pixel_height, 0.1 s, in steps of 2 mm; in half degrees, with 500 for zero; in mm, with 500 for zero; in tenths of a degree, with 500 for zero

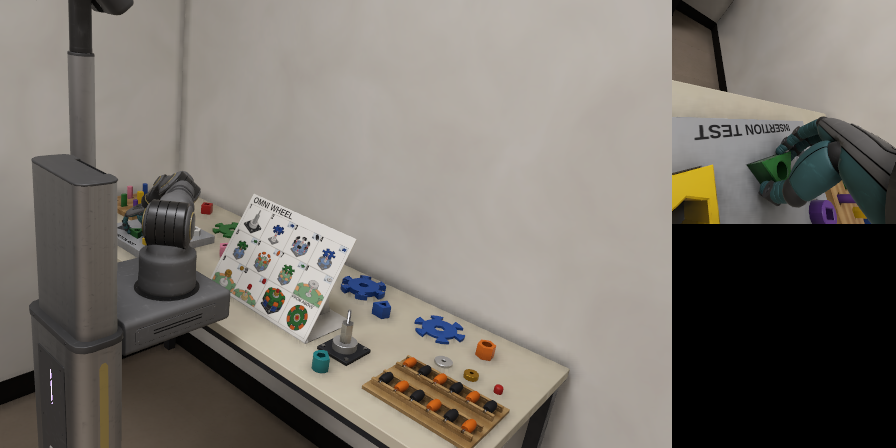R -583 755 1822, 0 98 21, -99 -3 14, 35, tips 13 15 104, 18 62 105, 3 64 105. Base. Camera 1597, 4 33 94, 99 -13 0

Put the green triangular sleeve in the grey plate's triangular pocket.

R135230423500500500504t500499500i500501500m501503500 B500500500
